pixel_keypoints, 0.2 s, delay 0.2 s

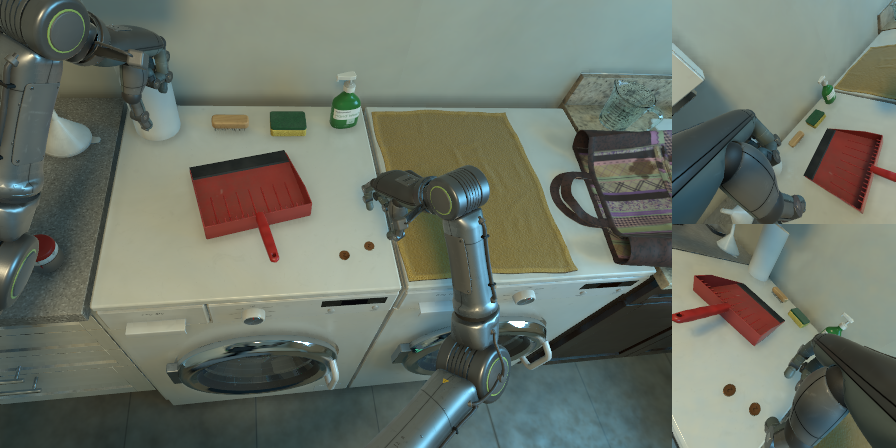R 93 -9 932, -14 55 82, -52 -75 42, 40, tips 18 15 143, 18 95 142, 7 52 88, -12 48 79, -25 46 72. L -291 -197 721, -6 54 84, -24 81 -53, 42, tips 18 -14 148, 25 -50 76, 5 -98 149, -15 -101 145, -33 -107 129. Camera 1773, 12 -55 -82

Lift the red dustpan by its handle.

R556437502550503504537478499t501509485i501494488m500500500r500500500l500500500 L328252594339354588363322577t500500500i500500500m500500500r500500500
